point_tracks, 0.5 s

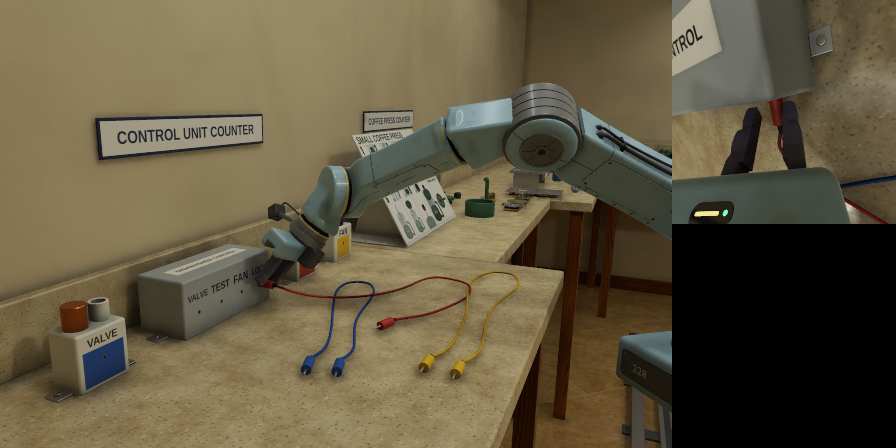R -110 95 970, -62 77 16, 43 17 89, 25. Camera 336, 0 -98 -21
0: (314.0, 224.4, 0.951)
1: (264.2, 276.6, 0.950)
2: (277.9, 278.7, 0.989)

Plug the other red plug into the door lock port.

0: (334.4, 204.1, 0.946)
1: (287.6, 259.8, 0.936)
2: (297.1, 261.0, 0.979)
